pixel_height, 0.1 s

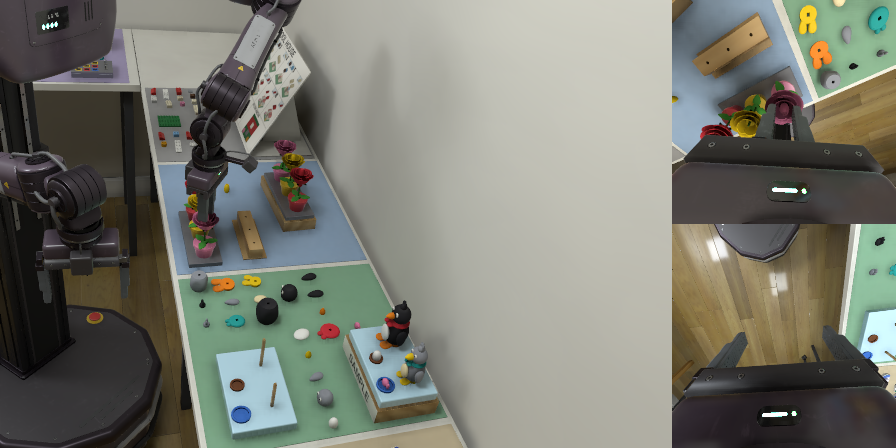R -297 802 804, 0 100 0, 97 0 26, 110. L -146 845 1130, 0 100 0, -24 0 -97, 23. Base. Camera 975, 10 59 80, 99 -16 0

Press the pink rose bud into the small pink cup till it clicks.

R085291174 L205211131500500500501 B500500500
